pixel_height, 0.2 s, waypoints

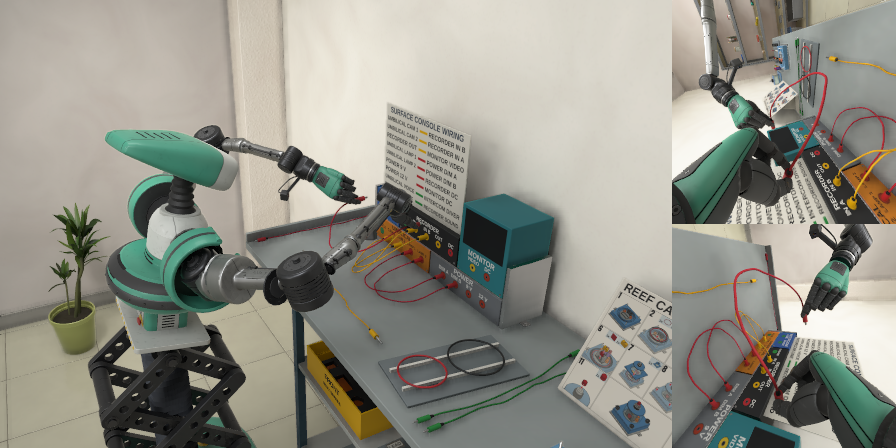R 200 671 1403, 65 67 36, -49 1 87, 1, tips 14 36 125, 16 59 127, 7 45 62, -10 43 56, -22 42 51. L 57 668 1564, 81 49 32, -37 0 93, 1, tips 10 -35 124, 16 -57 126, 6 -45 63, -10 -43 56, -22 -42 51. Base. Camera 948, 0 43 90, 100 0 0

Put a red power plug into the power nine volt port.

R409223279500500500499t501510497i502490497m500500500r500500499l501500499 L354198281500500500499t503489497i502511496r500500500l501501501 B531480501
